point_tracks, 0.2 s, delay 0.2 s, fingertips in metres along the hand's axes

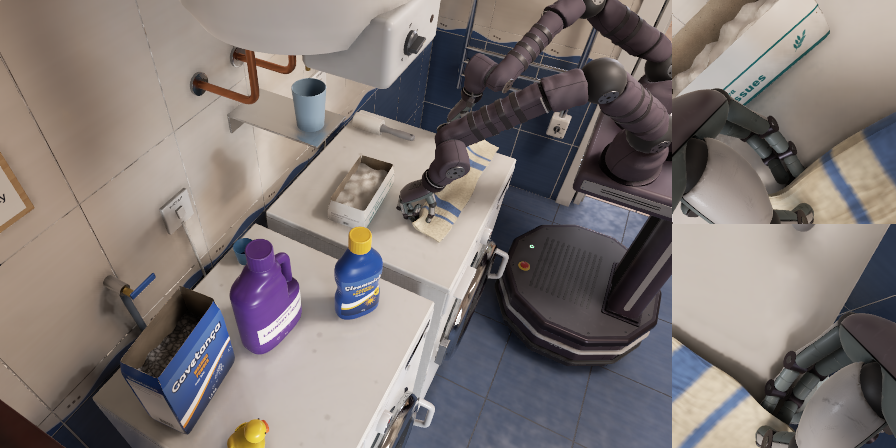R 438 -274 1665, 44 77 46, -75 3 66, 3, tips 15 21 139, 23 39 139, 5 39 139, -9 36 58, -23 35 52. L 238 -19 1431, 19 74 64, 87 18 -47, 23, tips 15 -20 140, 24 -56 141, 6 -59 141, -9 -32 70, -22 -32 62. Camera 1899, 0 -68 -73
0: (455.9, 107.7, 1.609)
1: (471.0, 139.2, 1.657)
2: (464.7, 140.1, 1.672)
3 thumb: (0.015, 0.021, 0.139)
4 index: (0.023, 0.039, 0.139)
5 middle: (0.005, 0.039, 0.139)
6 ring: (-0.009, 0.036, 0.058)
7 little: (-0.023, 0.035, 0.052)
10: (415.5, 182.9, 1.353)
11: (426.5, 217.8, 1.421)
12: (412.1, 215.1, 1.441)
13 thumb: (0.015, -0.020, 0.140)
14 index: (0.024, -0.056, 0.141)
15 middle: (0.006, -0.059, 0.141)
16 ring: (-0.009, -0.032, 0.070)
17 little: (-0.022, -0.032, 0.062)

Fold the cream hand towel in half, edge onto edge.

0: (455.9, 107.7, 1.609)
1: (470.6, 139.3, 1.658)
2: (465.0, 140.1, 1.671)
3 thumb: (0.018, 0.047, 0.132)
4 index: (0.019, 0.030, 0.135)
5 middle: (0.005, 0.030, 0.133)
10: (417.3, 183.4, 1.351)
11: (425.4, 217.9, 1.422)
12: (416.3, 216.2, 1.435)
13 thumb: (0.015, -0.027, 0.140)
14 index: (0.024, -0.045, 0.140)
15 middle: (0.006, -0.051, 0.141)
16 ring: (-0.009, -0.033, 0.069)
17 little: (-0.023, -0.032, 0.062)
